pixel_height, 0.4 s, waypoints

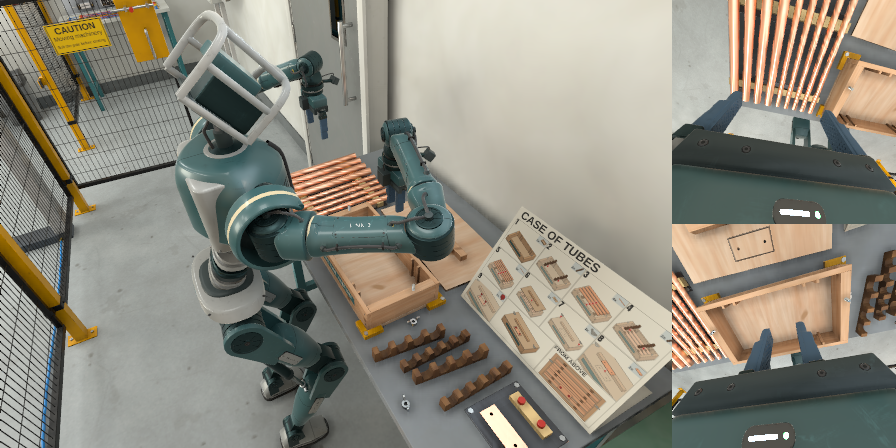R 102 684 854, 0 100 0, 40 1 -92, 34. L -114 642 1225, 0 100 3, 41 3 -91, 110. Base. Camera 941, -5 66 75, 100 8 0

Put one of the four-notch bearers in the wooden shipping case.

R417253185499503501500 L316126299 B500500500
